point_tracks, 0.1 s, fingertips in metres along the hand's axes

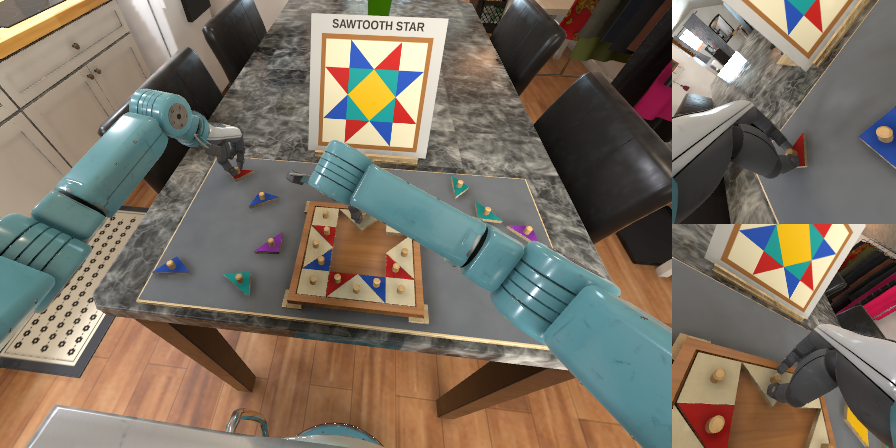R 56 -25 613, 1 60 80, 57 -66 49, 10, tips 14 29 124, 15 63 125, 7 44 66. L -234 -132 706, 0 63 78, -38 72 -58, 0, tips 15 -35 124, 16 -58 125, 7 -43 72. Base. Camera 1418, 0 -62 -78
0: (366.7, 166.0, 0.517)
1: (358.6, 215.5, 0.605)
2: (366.3, 206.0, 0.620)
3 thumb: (0.014, 0.029, 0.124)
4 index: (0.015, 0.063, 0.125)
5 middle: (0.007, 0.044, 0.066)
10: (219.9, 121.0, 0.613)
11: (232.4, 169.4, 0.700)
12: (237.4, 164.1, 0.712)
13 thumb: (0.015, -0.035, 0.124)
14 index: (0.016, -0.058, 0.125)
15 middle: (0.007, -0.043, 0.072)
base: (0.000, 0.000, 0.000)

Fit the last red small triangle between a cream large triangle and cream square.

0: (366.7, 165.9, 0.517)
1: (358.1, 215.9, 0.604)
2: (366.7, 205.4, 0.621)
3 thumb: (0.015, 0.026, 0.124)
4 index: (0.015, 0.064, 0.125)
5 middle: (0.007, 0.044, 0.069)
10: (219.8, 120.7, 0.612)
11: (232.4, 169.1, 0.700)
12: (237.3, 163.8, 0.711)
13 thumb: (0.015, -0.040, 0.123)
14 index: (0.017, -0.054, 0.124)
15 middle: (0.007, -0.043, 0.069)
